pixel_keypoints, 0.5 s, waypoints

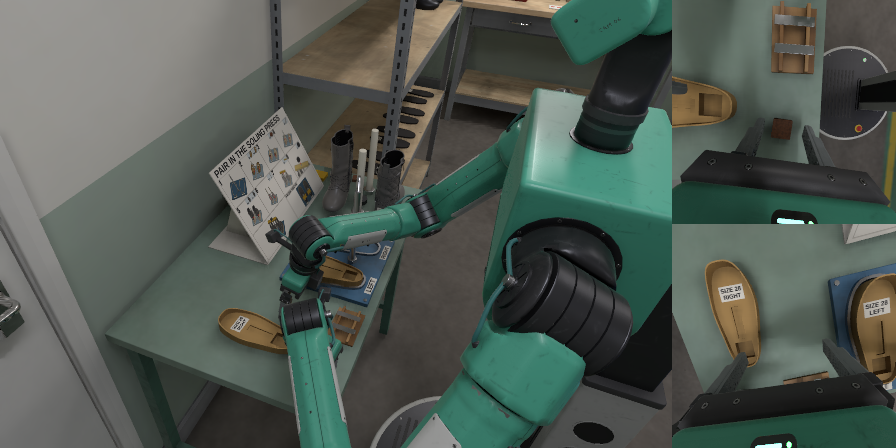R -95 172 1088, -21 69 69, 40 -58 71, 110. L -36 296 1007, 10 58 81, 88 33 -35, 56. Base. Camera 906, 4 -78 -63

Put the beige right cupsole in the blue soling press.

R440574492420653491447595492 L475670500 B500500500
